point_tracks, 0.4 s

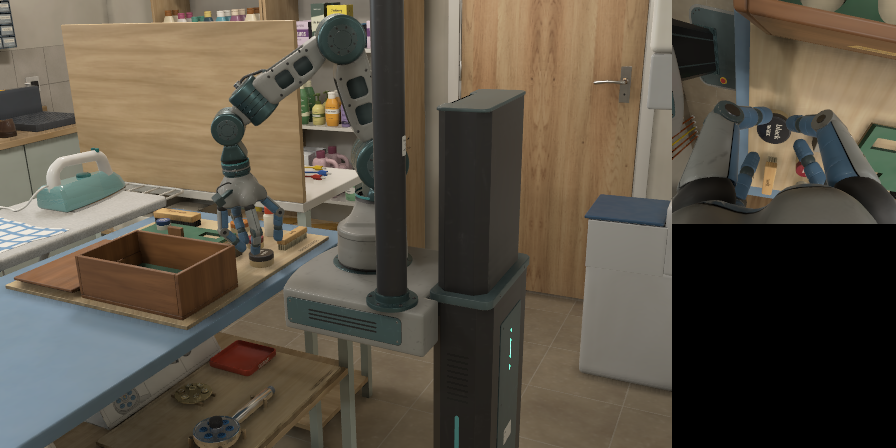R -190 40 1580, 12 93 36, -44 -28 85, 48, tips 0 -34 158, 17 0 158, 0 32 158, -66 0 158. Base. Camera 584, -4 -95 -31
0: (239.3, 189.7, 1.537)
1: (253.7, 245.9, 1.551)
2: (243.2, 236.7, 1.609)
3: (0.000, -0.034, 0.158)
4: (0.017, 0.000, 0.158)
5: (0.000, 0.032, 0.158)
6: (-0.066, 0.000, 0.158)
base: (0.000, 0.000, 0.000)

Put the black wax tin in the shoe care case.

0: (240.5, 199.4, 1.543)
1: (254.5, 255.3, 1.558)
2: (243.8, 245.8, 1.616)
4: (0.016, 0.000, 0.157)
6: (-0.068, 0.000, 0.157)
